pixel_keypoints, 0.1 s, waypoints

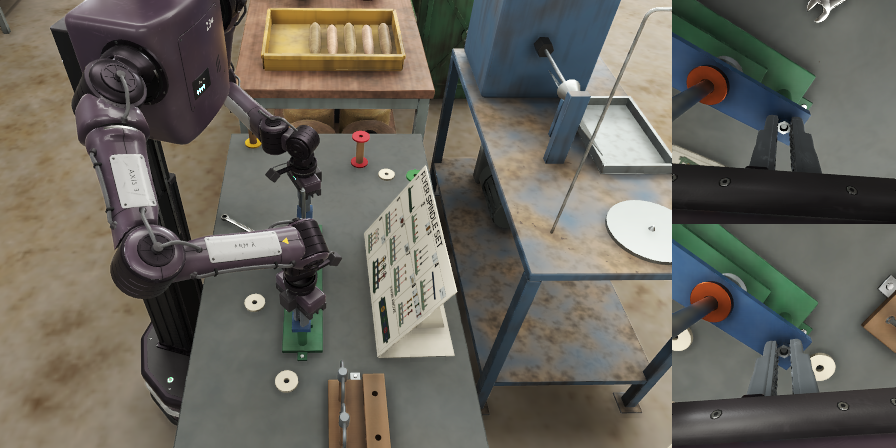R -77 208 1212, -3 69 72, 68 54 -50, 11. L -85 -51 1463, -2 69 72, -46 -65 61, 11. Base. Camera 1124, 2 -70 -72

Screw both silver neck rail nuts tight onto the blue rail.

R464589500464633499466644501 L467419500467467498467475502 B500500500
